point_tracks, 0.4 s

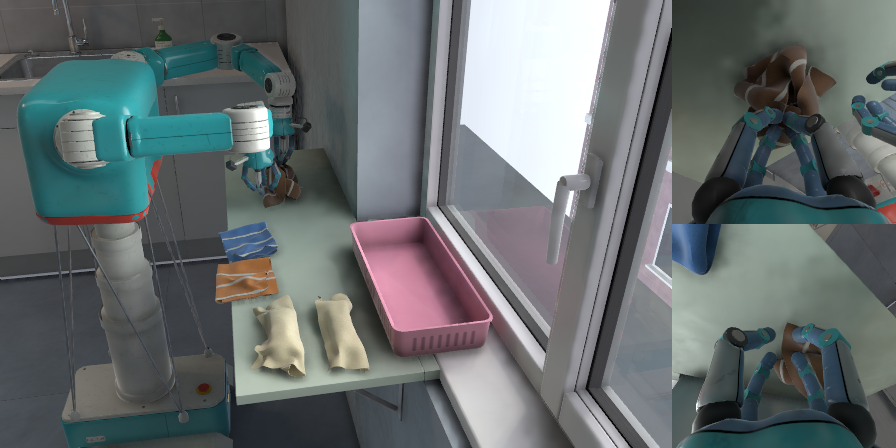R -201 -102 1680, 6 81 59, 1 -59 81, 30, tips 0 -22 123, 22 0 123, 0 22 123, -21 0 123. L -163 -186 1775, -4 93 37, 34 36 -87, 5, tips 0 7 124, 11 0 124, 0 -11 123, -11 0 125. Base. Camera 768, -1 -88 -47
0: (255.9, 147.1, 1.609)
1: (260.7, 190.6, 1.660)
2: (262.7, 180.7, 1.700)
3: (0.000, -0.022, 0.123)
4: (0.022, 0.000, 0.123)
5: (0.000, 0.022, 0.123)
6: (-0.021, 0.000, 0.123)
10: (278.6, 117.4, 1.731)
11: (279.6, 159.8, 1.764)
12: (277.4, 157.5, 1.786)
13: (0.000, 0.007, 0.124)
14: (0.011, 0.000, 0.124)
15: (0.000, -0.011, 0.123)
16: (-0.011, 0.000, 0.125)
base: (0.000, 0.000, 0.000)

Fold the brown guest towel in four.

0: (258.6, 149.9, 1.638)
1: (259.8, 193.6, 1.682)
2: (266.1, 184.8, 1.723)
5: (0.000, 0.021, 0.123)
6: (-0.022, 0.000, 0.123)
10: (279.5, 117.1, 1.735)
11: (279.8, 159.4, 1.767)
12: (277.9, 157.7, 1.784)
13: (0.000, -0.017, 0.107)
14: (-0.023, 0.000, 0.098)
15: (0.000, 0.021, 0.099)
16: (0.023, 0.000, 0.098)
